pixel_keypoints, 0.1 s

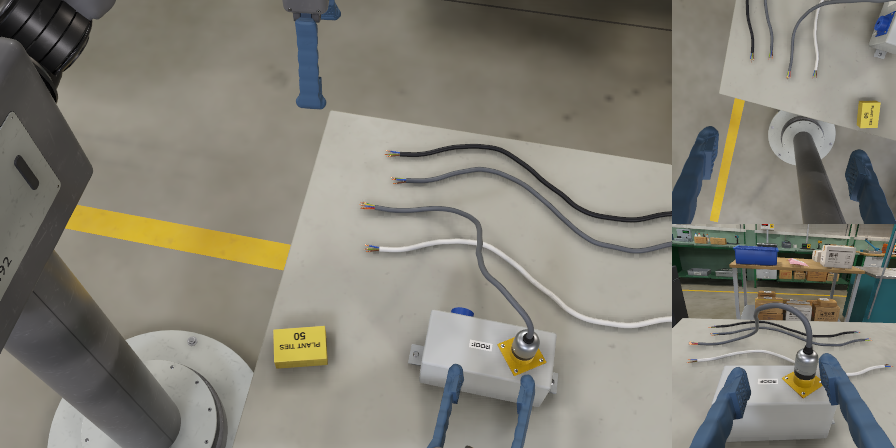R 185 195 964, 31 -69 66, 93 9 -35, 69. L -21 -206 971, 5 48 87, -13 87 -47, 124. Camera 1110, -5 -48 -87

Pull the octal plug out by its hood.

R636856548639712525707756528 L475140500474316500490180500
